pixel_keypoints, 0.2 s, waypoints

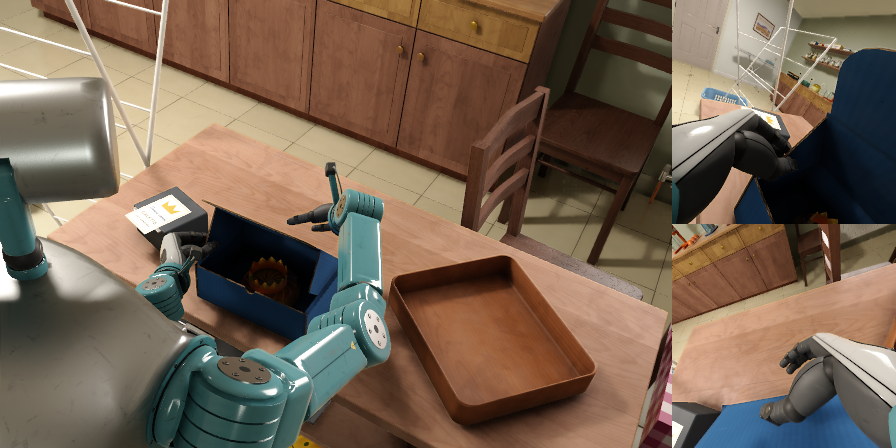R -60 -4 1354, -81 14 56, 57 4 82, 60, tips 15 9 124, 21 84 125, 4 84 125. L -245 37 1310, 60 -14 79, 73 49 -47, 0, tips 16 -39 124, 22 -53 126, 4 -52 125. Base. Camera 1778, 9 -76 -65

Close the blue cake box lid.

R502481520440493512464496517t500500500i500500500m500500500 L324543501377532501371524501t499492497i500506497m500502499 B500500500
